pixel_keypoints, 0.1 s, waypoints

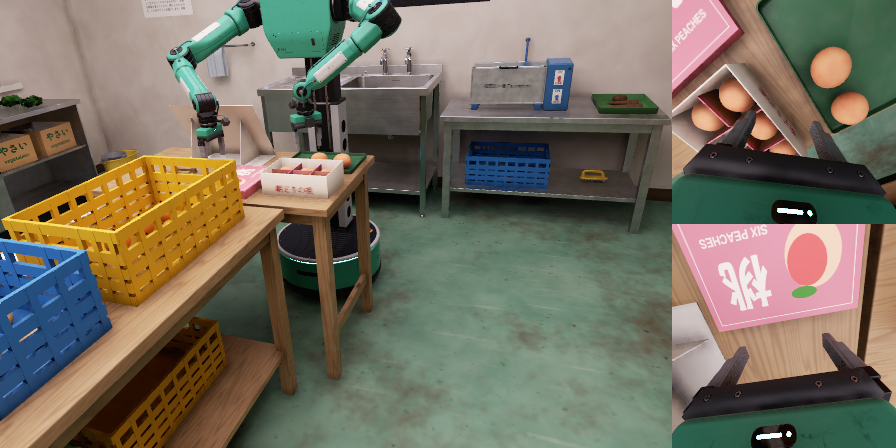R -479 -266 1849, 6 90 43, -34 42 -84, 110. L -107 -307 1820, 6 90 43, 90 -24 37, 80. Base. Camera 1435, -7 -90 -43

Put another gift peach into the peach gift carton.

R373353500388390502368407497 L476336508490377508467385508 B501499500
